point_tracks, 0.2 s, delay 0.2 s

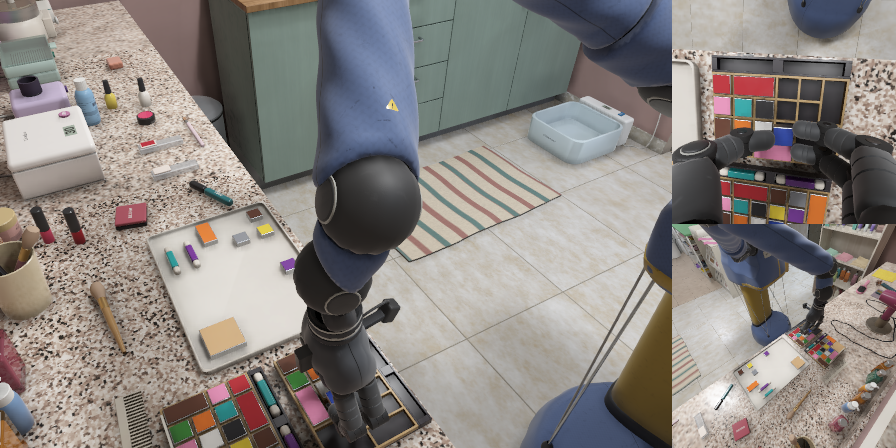R 4 228 718, 3 68 73, 49 63 -60, 18, tips 0 -22 159, 15 19 160, -15 19 161. Base. Camera 667, 0 -77 -64
0: (335.6, 349.1, 0.630)
1: (330.8, 383.9, 0.730)
2: (345.2, 407.7, 0.706)
3: (0.000, -0.022, 0.159)
4: (0.015, 0.019, 0.160)
5: (-0.015, 0.019, 0.161)
base: (0.000, 0.000, 0.000)

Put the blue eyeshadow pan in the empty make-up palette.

0: (335.8, 351.1, 0.631)
1: (333.6, 390.2, 0.726)
2: (342.5, 404.9, 0.711)
3: (0.000, -0.015, 0.155)
4: (0.015, 0.015, 0.158)
5: (-0.015, 0.013, 0.158)
